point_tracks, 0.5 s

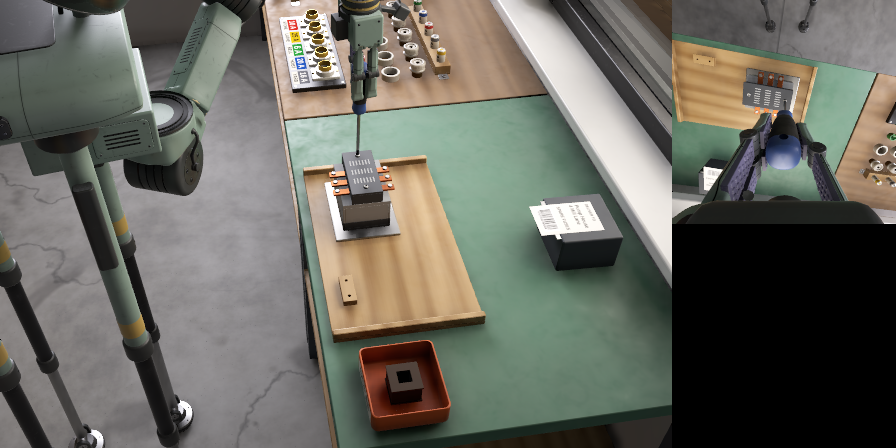R 43 -250 1334, 2 72 69, -31 -65 69, 31. Base. Camera 1012, -1 -72 -69
0: (359.3, 20.3, 1.250)
1: (363.9, 89.5, 1.316)
2: (354.3, 74.4, 1.351)
base: (0.000, 0.000, 0.000)

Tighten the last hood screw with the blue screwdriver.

0: (357.2, 22.9, 1.253)
1: (347.9, 88.5, 1.326)
2: (366.1, 80.2, 1.344)
